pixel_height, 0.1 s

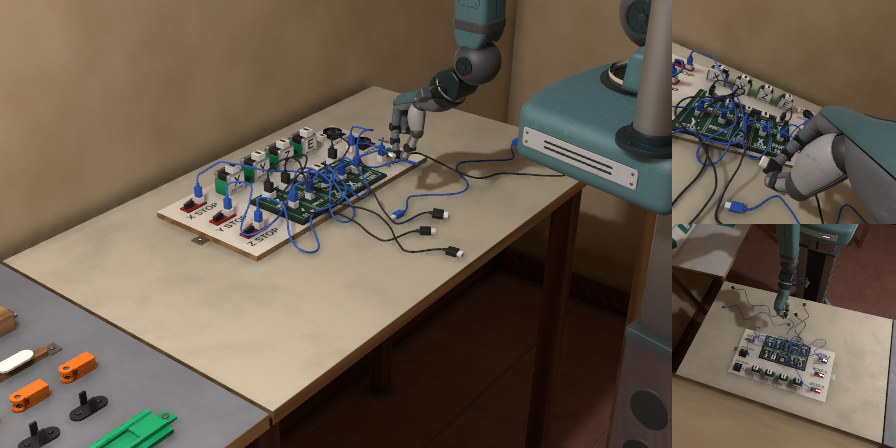R 110 741 1595, -22 97 -6, -49 -6 87, 4, tips 15 33 124, 16 60 126, 6 45 63. Base. Camera 867, 0 49 87, 100 1 0

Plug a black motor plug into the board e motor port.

R375132142496510510496t501512497i502487496m500500500 B500500500
